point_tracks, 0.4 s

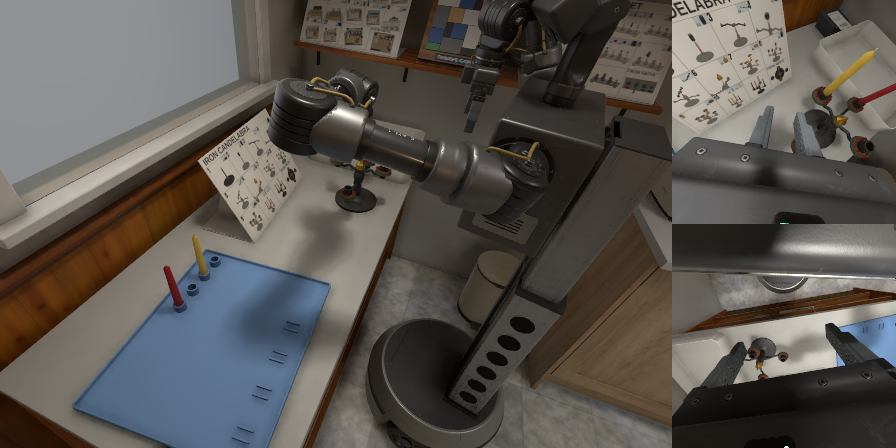R 320 -255 815, -8 76 64, -30 59 -74, 110. L -32 -238 1009, -36 11 93, 90 -22 37, 29. Base. Camera 766, 8 -76 -64
0: (486.7, 63.2, 0.738)
1: (468.6, 107.3, 0.864)
2: (468.0, 126.9, 0.767)
10: (339.0, 127.9, 0.898)
11: (331.6, 141.7, 1.018)
12: (316.5, 143.9, 1.000)
base: (0.000, 0.000, 0.000)

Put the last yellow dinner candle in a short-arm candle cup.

0: (486.7, 63.1, 0.738)
1: (468.7, 107.1, 0.863)
2: (468.0, 126.9, 0.767)
10: (311.9, 146.9, 0.844)
11: (307.6, 159.2, 0.965)
12: (291.1, 162.0, 0.946)
